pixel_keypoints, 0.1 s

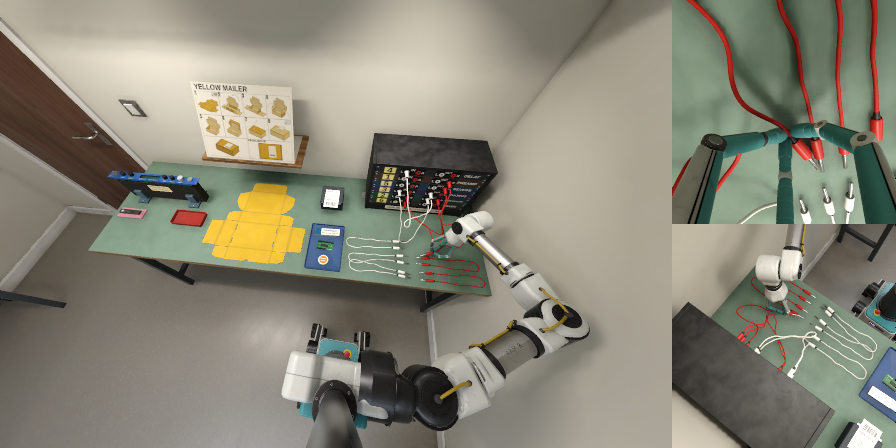R 480 128 1089, -17 46 87, -75 51 -42, 2, tips 0 -3 200, 11 8 200, -4 4 202. Base. Camera 1859, -1 -51 -86

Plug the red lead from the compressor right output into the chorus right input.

R619517433606531442600535440t500515494i485490494m520487490 B500500500
